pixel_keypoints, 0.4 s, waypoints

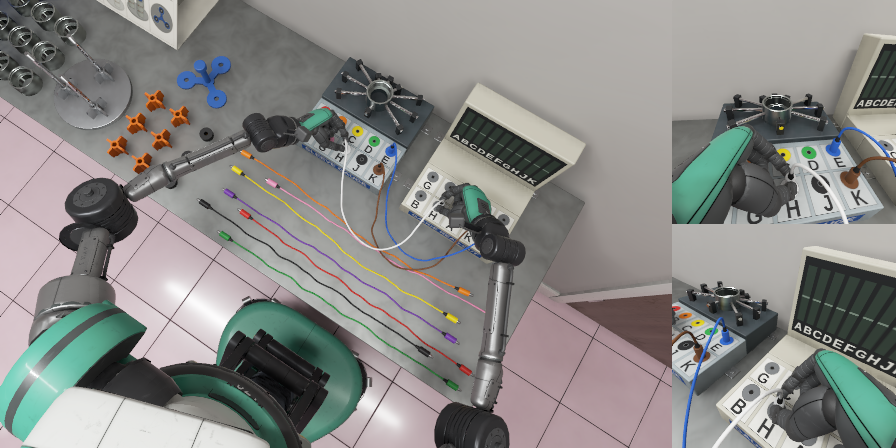R 245 -47 1010, -44 4 90, 33 -92 20, 1, tips 17 36 124, 16 58 125, 7 45 63, -11 43 56, -22 42 52. L 16 -191 1043, 59 43 68, -43 88 -19, 1, tips 15 -36 124, 16 -58 125, 7 -45 63, -10 -43 56, -22 -41 51. Base. Camera 1877, 0 -22 -98

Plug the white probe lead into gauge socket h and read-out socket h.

R642467521603477520604469518t502525489i505474488m500499501r500500500l501500499 L474338518504386517506379516t503473488i506527487m500500500r500500500l500500500 B500500500
